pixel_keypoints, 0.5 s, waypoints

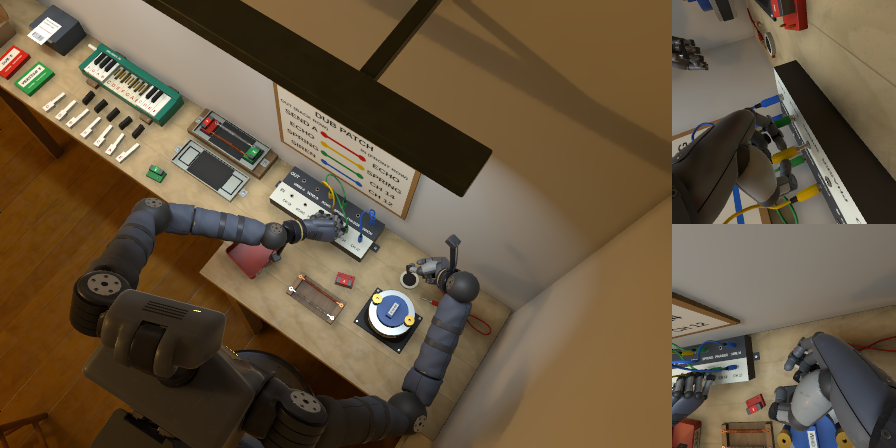R 197 106 1525, -78 -1 63, 62 -18 76, 13, tips 18 27 107, 18 66 108, 7 43 74, -10 40 66, -21 39 60. L -5 -23 1695, 37 -58 73, -88 -46 9, 6, tips 18 -31 107, 20 -59 108, 7 -46 62, -10 -44 55, -22 -42 50. Base. Camera 1647, 2 -37 -93

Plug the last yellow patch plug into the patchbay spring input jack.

R616564500t500500500m500500500r500500500l500500500 L481520493492479494503487493t500500499i499497500m500500500r500500500l500500500 B500500500
